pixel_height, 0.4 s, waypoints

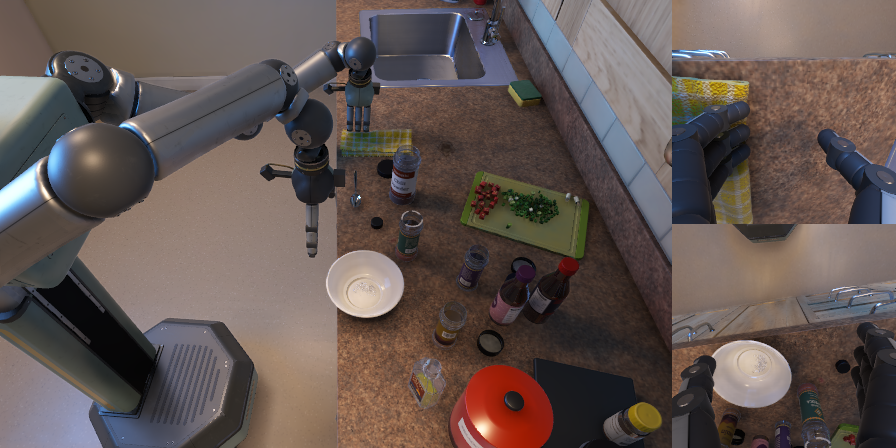R -53 665 550, 0 100 0, 8 0 100, 126, tips 0 -75 145, 23 74 147, 0 74 147, -23 74 147. L 50 788 1035, 0 97 24, 7 -24 97, 63, tips 0 41 145, 23 -40 146, 0 -40 147, -23 -40 147. Camera 828, -2 78 63, 100 2 0

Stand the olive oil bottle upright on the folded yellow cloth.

R316218162500500500500 L357118041500500500501t500500500m500500500r500500500
